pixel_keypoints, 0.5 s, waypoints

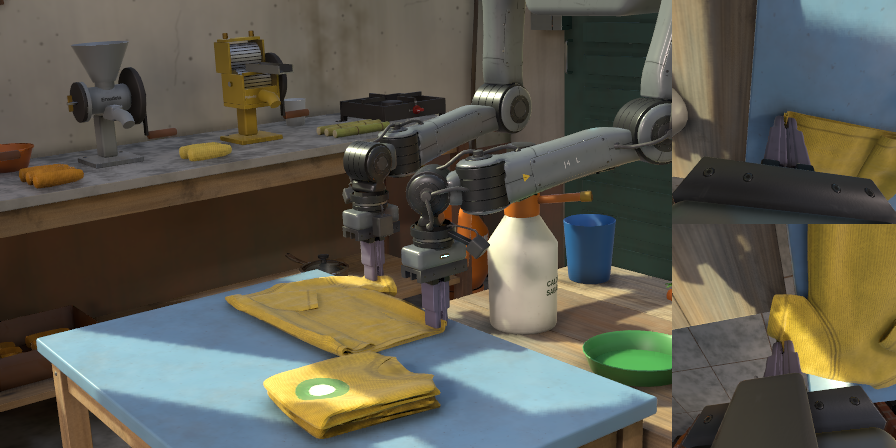R 70 89 1844, 6 97 24, -82 19 -54, 3. L 159 149 1587, 6 97 24, -82 19 -53, 4. Base. Camera 1337, -6 -97 -24

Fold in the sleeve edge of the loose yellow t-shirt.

R535470501545562501533566500 L599526502595637502609631503 B500500500
